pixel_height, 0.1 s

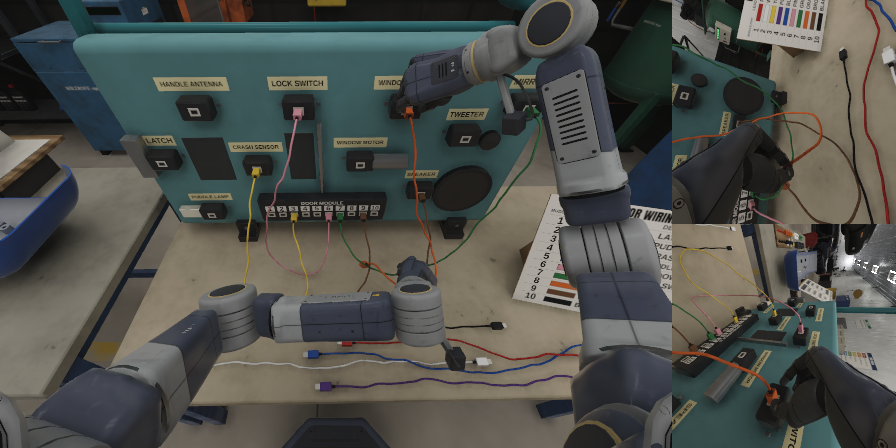R 151 246 525, -1 70 71, -100 3 -5, 11, tips 15 28 124, 15 66 126, 6 43 74, -10 40 66, -21 39 59. L 141 545 293, -31 88 35, -76 0 -65, 0, tips 15 -41 124, 17 -50 125, 7 -45 63, -10 -43 56, -22 -42 51. Base. Head 0 48. Camera 710, 0 75 67, 100 0 0

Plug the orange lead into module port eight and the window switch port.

R412107464500500500500t501500500i501499500m500500500l499500500 L399289165t502483493i503517492m500500500r500500500l500500500 B500500500 E501500
